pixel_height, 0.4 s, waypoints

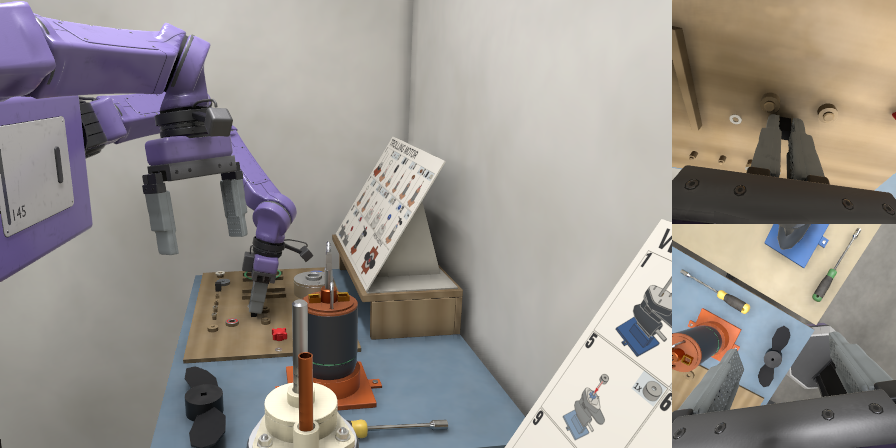R -163 200 686, 13 98 -12, -66 0 -75, 94. L -174 502 1173, -22 98 -3, 15 0 -99, 13. Base. Camera 535, 0 26 97, 100 0 0

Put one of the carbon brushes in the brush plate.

R203234335 L279278130500500500496 B500500500
